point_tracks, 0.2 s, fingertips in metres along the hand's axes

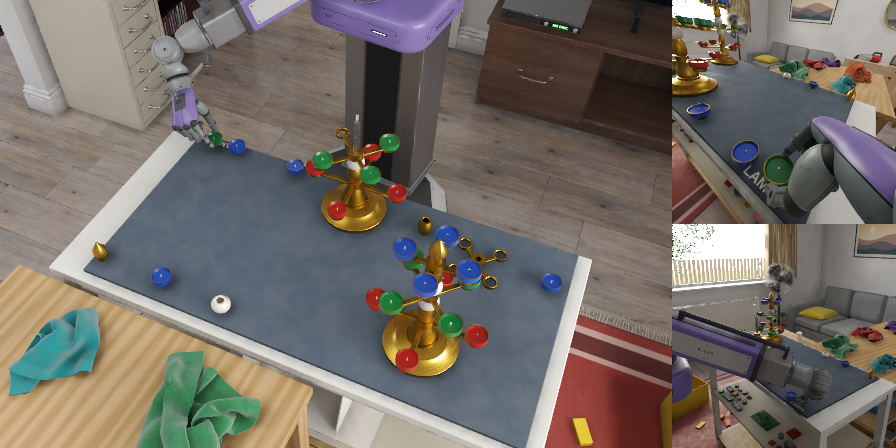R -306 -212 1664, 49 61 62, -12 75 -65, 17, tips 15 18 122, 15 69 123, 7 32 75, -8 28 68, -16 30 59. Base. Camera 1163, 0 -65 -76
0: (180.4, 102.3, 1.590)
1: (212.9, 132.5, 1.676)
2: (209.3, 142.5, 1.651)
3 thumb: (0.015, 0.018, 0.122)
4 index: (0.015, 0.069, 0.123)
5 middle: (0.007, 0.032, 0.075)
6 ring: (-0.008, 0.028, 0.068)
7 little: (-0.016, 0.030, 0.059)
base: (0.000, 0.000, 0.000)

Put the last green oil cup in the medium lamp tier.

0: (185.8, 97.0, 1.542)
1: (218.3, 128.8, 1.627)
2: (217.1, 135.0, 1.612)
3 thumb: (0.017, 0.033, 0.119)
4 index: (0.017, 0.055, 0.120)
5 middle: (0.007, 0.031, 0.072)
6 ring: (-0.008, 0.028, 0.065)
7 little: (-0.016, 0.031, 0.058)
